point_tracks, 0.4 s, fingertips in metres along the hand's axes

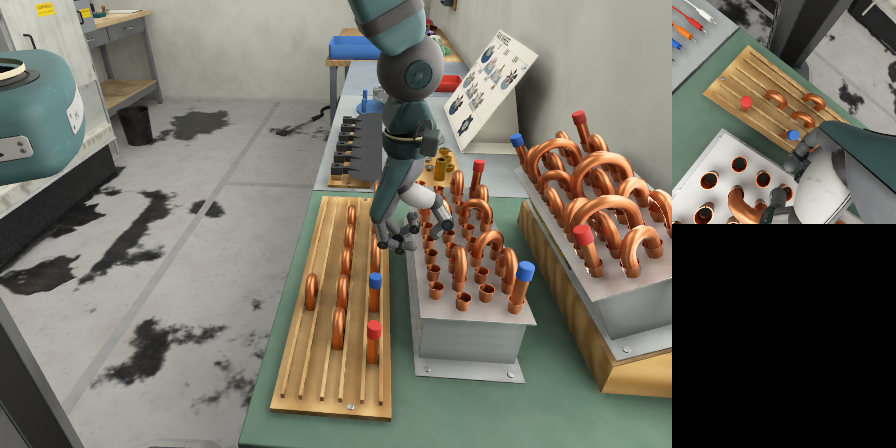R 127 29 600, 63 72 29, -74 44 51, 13, tips 18 27 106, 17 67 108, 7 44 74. Base. Camera 468, -1 -85 -53
0: (374.7, 178.8, 0.565)
1: (437.2, 238.7, 0.592)
2: (416.9, 248.8, 0.609)
3 thumb: (0.018, 0.027, 0.106)
4 index: (0.017, 0.067, 0.108)
5 middle: (0.007, 0.044, 0.074)
base: (0.000, 0.000, 0.000)

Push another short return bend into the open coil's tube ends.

0: (295.3, 189.4, 0.594)
1: (357.4, 244.5, 0.628)
2: (339.2, 254.4, 0.643)
4 index: (0.017, 0.067, 0.107)
5 middle: (0.007, 0.043, 0.073)
